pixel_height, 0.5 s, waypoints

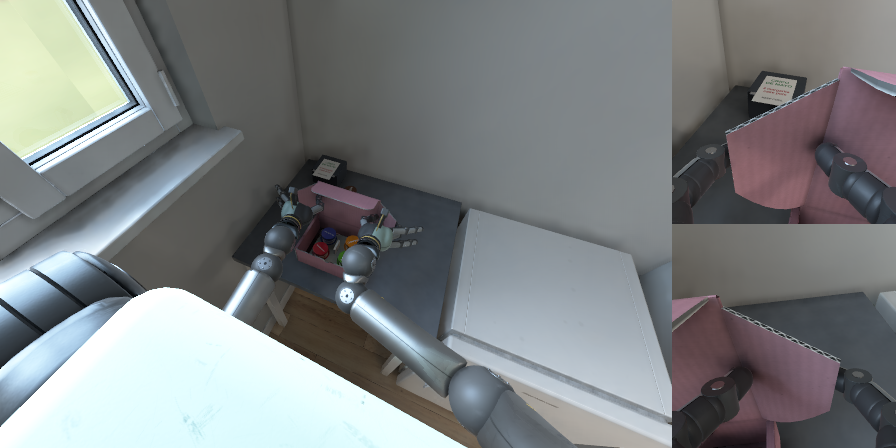R 149 611 483, 41 39 82, 89 0 -45, 45, tips 0 -32 145, 23 102 129, 0 31 146, -23 102 129. L -90 612 586, 23 28 93, 97 0 -24, 45, tips 0 32 145, 23 -103 129, 0 -31 147, -23 -103 129. Base. Head 26 52. Camera 783, 0 79 61, 100 0 0

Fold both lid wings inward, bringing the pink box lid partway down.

R382222172500502500486t500505500i500500500m500501500r500500500 L308198171500498500485t500495500i500500500m500500501r500500500 B500500500 E500500
